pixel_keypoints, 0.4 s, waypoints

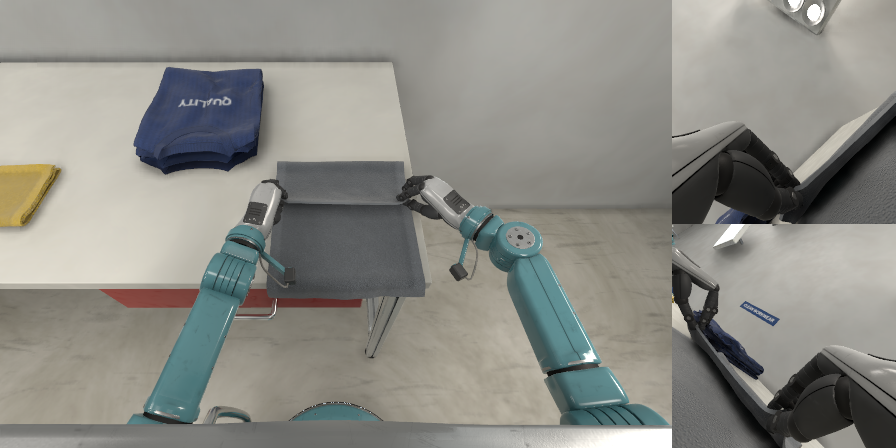R 142 -53 661, -48 -7 87, -45 -83 -32, 0, tips 13 38 125, 21 51 126, 4 50 126. L -112 -54 659, 12 -20 97, -13 97 22, 0, tips 14 -37 125, 20 -50 125, 5 -49 126. Base. Head 0 56. Camera 1361, 0 -56 -83

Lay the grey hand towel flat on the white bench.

R612472507569478507564462504t503520493i499487495m501494496 L424484507t503481493i500512495m500507497 B499500500
